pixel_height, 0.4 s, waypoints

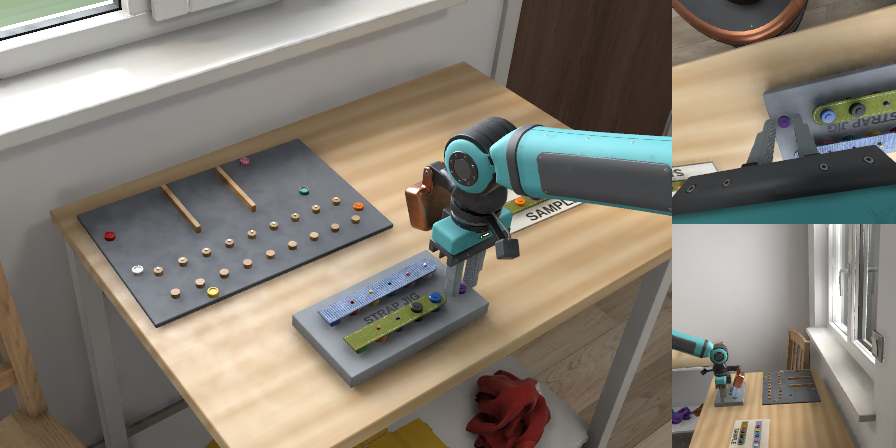R 222 882 936, 0 100 0, -80 0 -59, 26. Base. Camera 923, 3 64 77, 100 -4 0

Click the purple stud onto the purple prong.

R461282039500500500474 B500500500
